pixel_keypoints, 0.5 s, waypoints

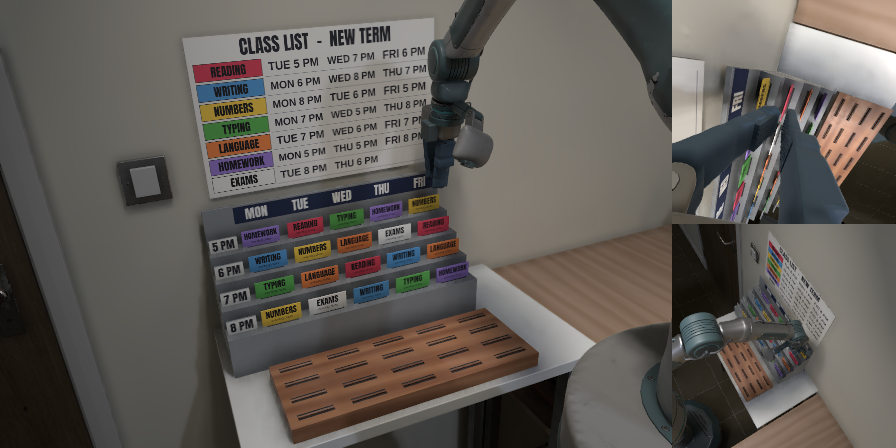R 214 -90 1053, 1 83 55, 35 51 -78, 8. Camera 591, -7 -92 -39

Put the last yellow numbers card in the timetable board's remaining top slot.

R640339383623422404642444366
